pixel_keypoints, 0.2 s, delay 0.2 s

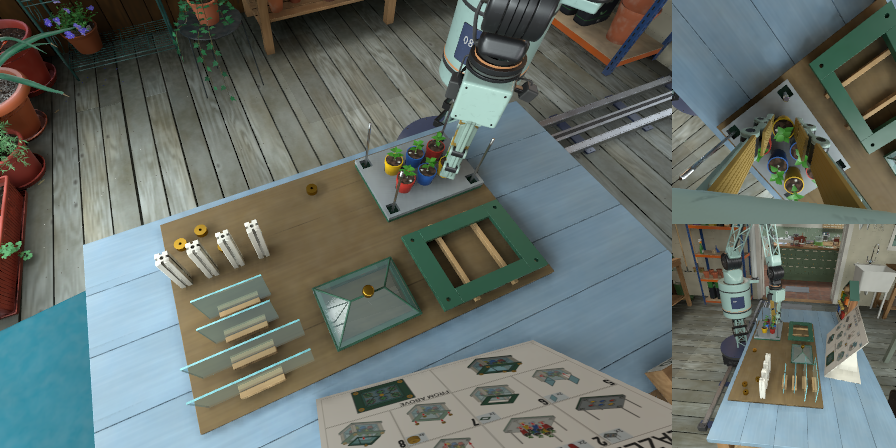R 264 -143 780, 0 50 86, -37 80 -47, 41. Base. Camera 680, -1 -50 -86

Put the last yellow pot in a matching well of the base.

R632346501618388505611423497 B500500500
